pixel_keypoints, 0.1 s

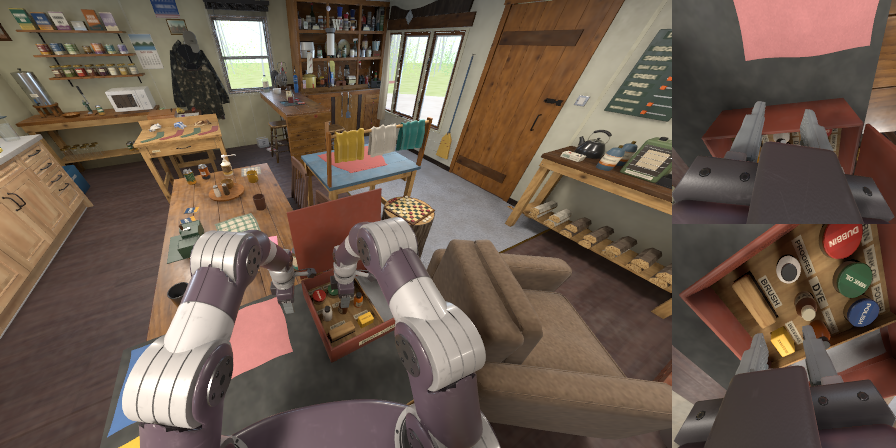R 28 265 802, 0 78 63, -12 -63 77, 43. L -161 277 783, 1 78 63, -13 -62 77, 43. Base. Camera 894, 0 -77 -64

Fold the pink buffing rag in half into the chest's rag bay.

R508577499508620499505597499 L448585499454605499453629499 B480532564
